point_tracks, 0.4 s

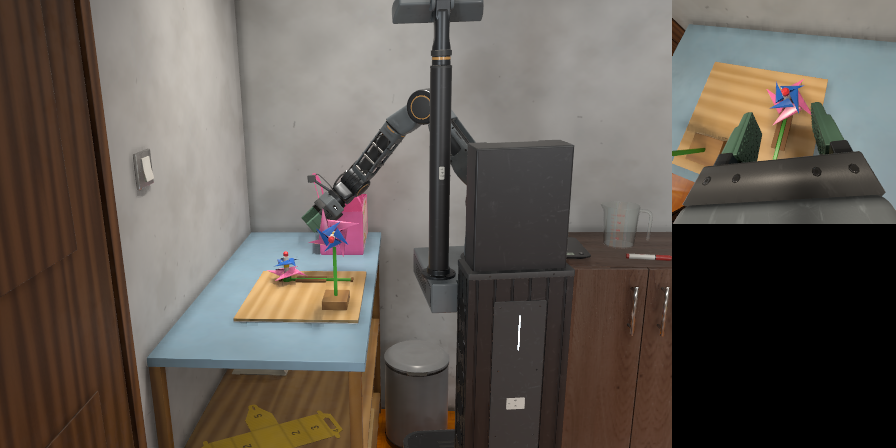R -79 -4 1930, -74 67 -2, -26 -26 93, 62. Base. Camera 700, -3 -96 -27
0: (338.2, 195.7, 1.932)
1: (312.6, 225.3, 1.891)
2: (306.6, 218.4, 1.968)
base: (0.000, 0.000, 0.000)

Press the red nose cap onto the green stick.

done
